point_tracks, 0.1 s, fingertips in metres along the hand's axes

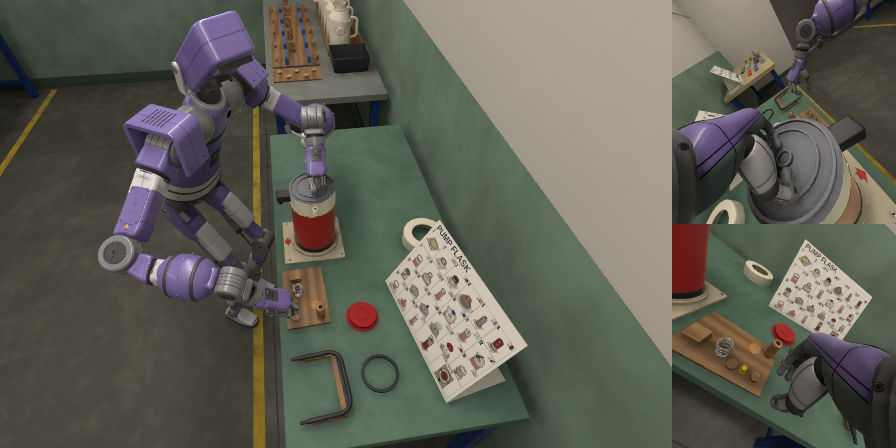R -162 257 1117, -1 67 74, 99 -10 10, 30, tips 15 24 125, 24 69 126, 7 69 126, -10 40 66. L -75 -118 1248, -2 67 74, -14 -74 66, 20, tips 17 -23 106, 17 -71 108, 6 -44 70, -10 -40 63. Base. Camera 1122, 0 -67 -75
0: (275.1, 288.9, 1.028)
1: (270.8, 312.3, 1.115)
2: (288.0, 310.2, 1.120)
3 thumb: (0.015, 0.024, 0.125)
4 index: (0.024, 0.069, 0.126)
5 middle: (0.007, 0.069, 0.126)
6 ring: (-0.010, 0.040, 0.066)
10: (311.3, 157.3, 1.160)
11: (311.5, 182.7, 1.261)
12: (312.7, 190.9, 1.235)
13 thumb: (0.017, -0.023, 0.106)
14 index: (0.017, -0.071, 0.108)
15 middle: (0.006, -0.044, 0.070)
16 ring: (-0.010, -0.040, 0.063)
base: (0.000, 0.000, 0.000)

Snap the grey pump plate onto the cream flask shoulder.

0: (276.8, 287.2, 1.035)
1: (272.4, 310.6, 1.122)
2: (289.5, 308.5, 1.127)
10: (311.3, 154.4, 1.153)
11: (311.5, 180.2, 1.255)
12: (312.7, 188.4, 1.228)
13 thumb: (0.016, -0.023, 0.106)
15 middle: (0.006, -0.044, 0.073)
16 ring: (-0.010, -0.040, 0.066)
